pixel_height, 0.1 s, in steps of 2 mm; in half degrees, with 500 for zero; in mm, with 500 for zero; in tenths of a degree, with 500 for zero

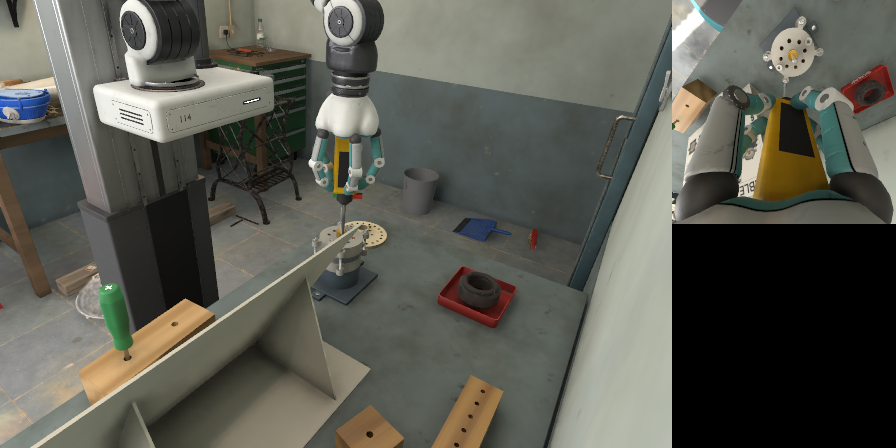R 26 302 679, -1 100 -1, 78 0 -63, 39, tips 0 -29 146, 26 -9 146, 17 22 146, -15 21 146, -26 -9 146. Base. Camera 1408, 2 50 87, 100 -4 0

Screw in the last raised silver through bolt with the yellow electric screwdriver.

R343180553500500500485t500531481i461511471m475465470r525468471l537516471 B500500500
